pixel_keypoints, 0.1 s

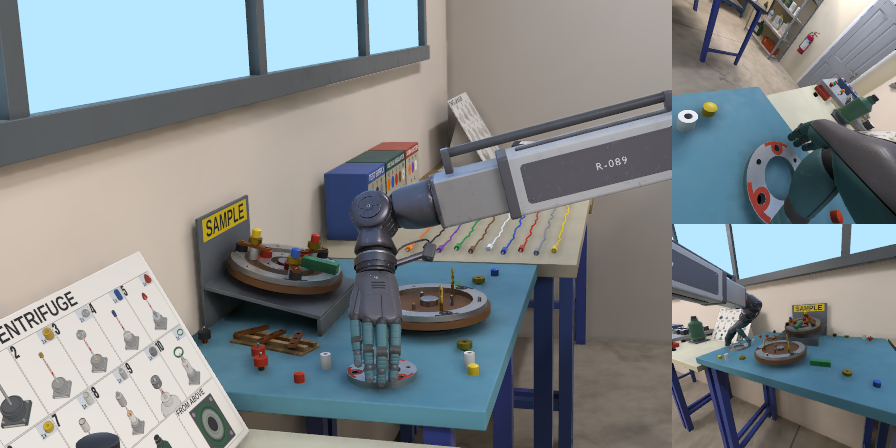R 74 208 1409, -1 98 21, 1 21 -98, 93, tips 15 -17 118, 21 111 114, 4 113 119, -12 114 115, -29 109 93. Base. Camera 1369, -4 -98 -21

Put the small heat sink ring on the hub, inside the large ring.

R550597501t500500500i500500500m500500500r500500500l500500500
